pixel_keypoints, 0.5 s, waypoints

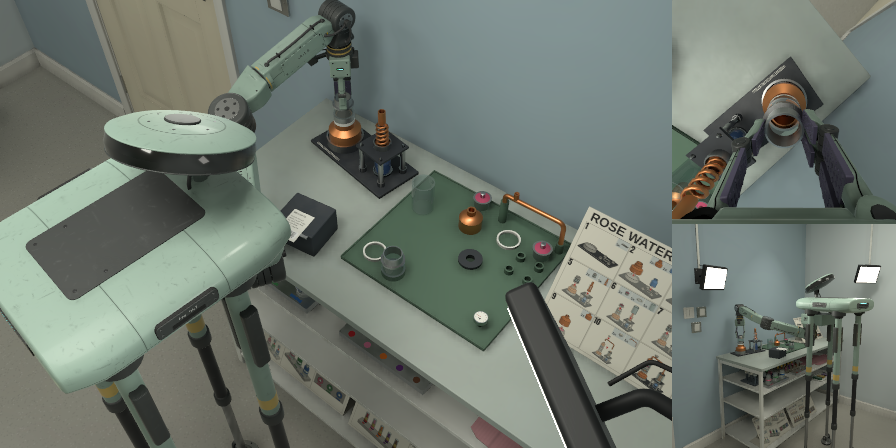R 18 -337 2003, 7 66 74, 0 -75 67, 45. Base. Camera 1442, -7 -66 -75

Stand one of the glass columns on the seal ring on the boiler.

R503254501506324498506296503 B500500500
